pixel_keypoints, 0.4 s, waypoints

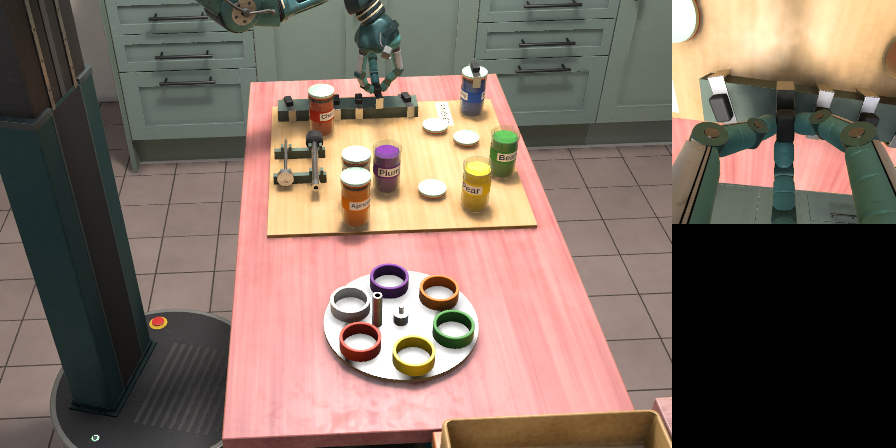R 90 -308 1826, 2 79 61, -94 -19 28, 13, tips 0 -14 151, 15 8 151, -12 7 150. Base. Camera 962, -2 -79 -61

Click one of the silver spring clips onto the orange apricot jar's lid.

R537208447545292447529285452t500526482i466480473m528484478 B500500500
